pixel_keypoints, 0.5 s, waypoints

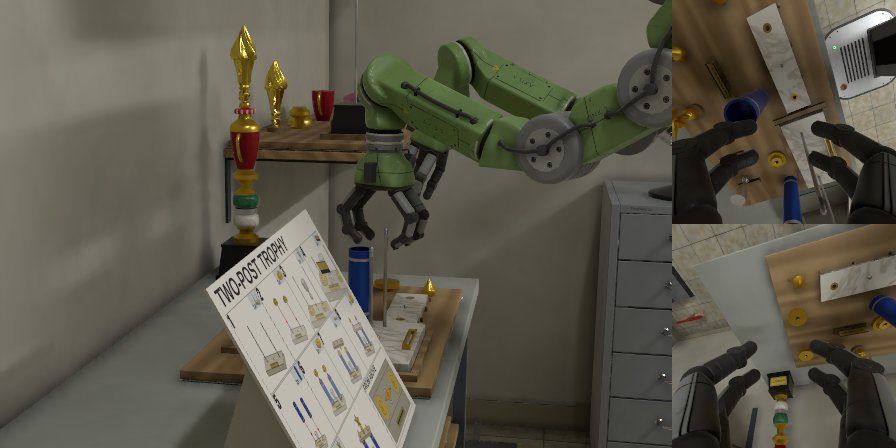R 140 -59 1907, -32 89 32, -40 18 -90, 58, tips 18 -37 147, 18 36 147, -18 36 147, -18 -37 147. L 74 31 1665, -1 98 20, 82 12 -56, 54, tips 18 35 135, 18 -35 134, -18 -35 134, -18 35 134. Base. Camera 1270, 0 -98 -19

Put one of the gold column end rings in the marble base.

R594364501579449503564458500t500500500i500501500m500501500r500500500 L542420502562536501520527502t500500500i500499500m500499500r500501500 B591498498
